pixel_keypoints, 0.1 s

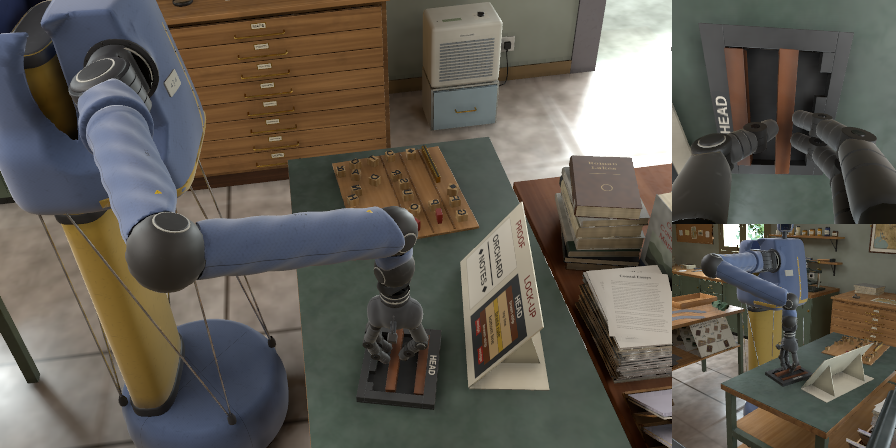R 127 271 1606, 6 72 69, -98 -8 18, 15, tips 0 -18 176, 15 19 178, -15 19 178. Camera 1289, -7 -76 -64

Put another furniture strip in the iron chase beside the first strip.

R558635504563691503553689501t500509497i500492498m500492497
